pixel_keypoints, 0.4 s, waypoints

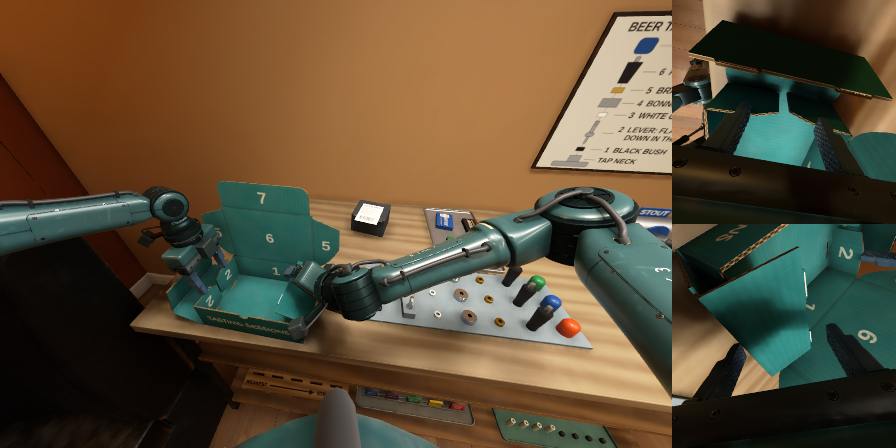R -68 138 506, -47 18 86, -74 -62 -27, 90. L -305 128 553, 10 80 59, 18 -60 78, 71. Base. Camera 511, 0 -81 -59

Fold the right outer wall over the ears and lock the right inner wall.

R495603527483609511459582530 L356527518389559517365605507
